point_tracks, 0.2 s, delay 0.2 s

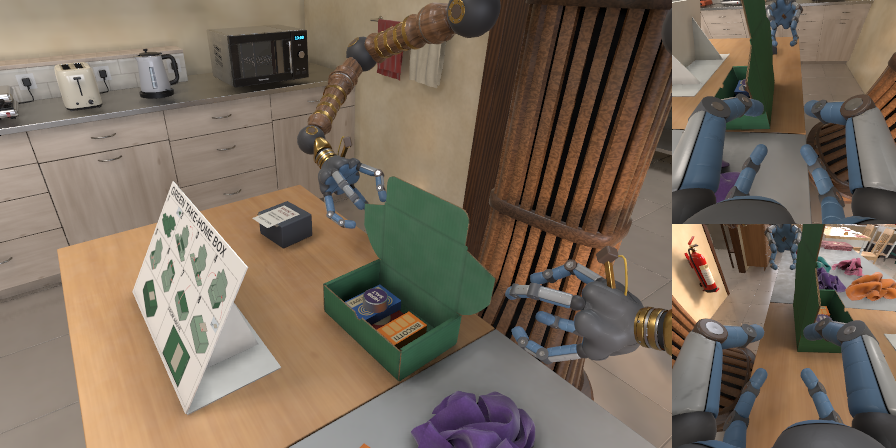R 78 -37 1128, 53 72 -45, -76 64 14, 84, tips 0 -52 179, 51 0 179, 0 52 179, -52 0 179. L 356 150 797, -55 -1 84, 42 -87 26, 84, tips 0 52 179, 52 0 179, 0 -52 179, -52 0 179. Base. Camera 1487, -1 -87 -50
0: (340.4, 177.2, 1.182)
1: (380.6, 195.6, 1.121)
2: (349.9, 221.5, 1.135)
3: (0.000, -0.052, 0.179)
4: (0.051, 0.000, 0.179)
5: (0.000, 0.052, 0.179)
6: (-0.052, 0.000, 0.179)
10: (599.2, 317.5, 0.697)
11: (538.4, 279.2, 0.811)
12: (521.4, 331.8, 0.784)
13: (0.000, 0.052, 0.179)
14: (0.052, 0.000, 0.179)
15: (0.000, -0.052, 0.179)
16: (-0.052, 0.000, 0.179)
base: (0.000, 0.000, 0.000)

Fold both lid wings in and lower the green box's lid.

0: (341.0, 177.0, 1.182)
1: (381.4, 195.3, 1.121)
2: (350.5, 221.3, 1.135)
5: (0.000, 0.052, 0.178)
10: (600.6, 317.7, 0.696)
11: (539.4, 279.6, 0.811)
12: (522.6, 332.0, 0.783)
15: (0.000, -0.051, 0.179)
16: (-0.051, 0.000, 0.178)
